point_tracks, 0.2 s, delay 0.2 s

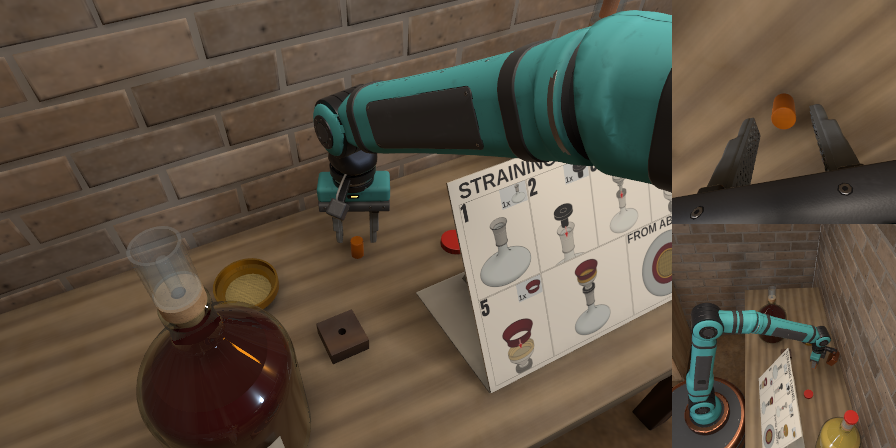R 35 17 790, 7 71 70, -100 1 9, 46. Camera 619, -7 -71 -70
0: (352.4, 178.6, 0.706)
1: (374.8, 233.0, 0.787)
2: (336.3, 233.2, 0.793)

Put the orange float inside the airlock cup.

0: (353.0, 183.2, 0.712)
1: (375.0, 236.6, 0.793)
2: (336.8, 236.8, 0.799)
